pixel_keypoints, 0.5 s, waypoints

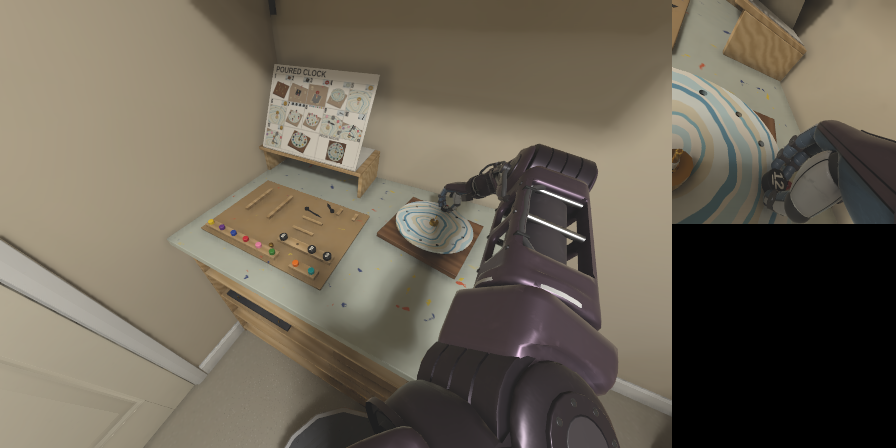R 365 -58 744, -2 67 74, -33 -70 63, 18, tips 12 22 104, 20 53 105, 5 52 105, -9 36 47, -18 35 43. Base. Head -34 44. Camera 531, 0 -72 -69

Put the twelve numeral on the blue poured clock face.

R624428501614481493602465508t500491501i500509500m500510500r500499503l501497504 B500500500
